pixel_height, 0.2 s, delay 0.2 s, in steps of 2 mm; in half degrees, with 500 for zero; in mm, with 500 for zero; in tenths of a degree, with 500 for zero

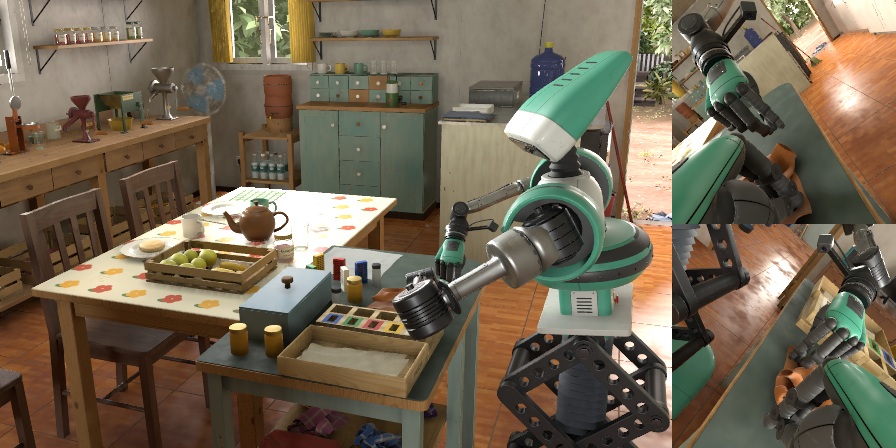R 318 761 1845, -3 100 -7, -34 -8 -94, 0, tips 16 52 118, 26 49 125, 5 47 122, -10 42 59, -21 41 53. L 264 780 1721, 12 95 29, -34 31 -89, 0, tips 15 -48 122, 24 -47 125, 6 -48 124, -10 -43 56, -22 -42 51. Base. Camera 1594, -1 29 96, 100 2 0

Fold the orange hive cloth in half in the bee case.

R452285422504500498513t497478503i503513503m499515505r500500506l500499504 L440313405500500500500t505471483i493516492m499514491r500500500l500500500 B500500500
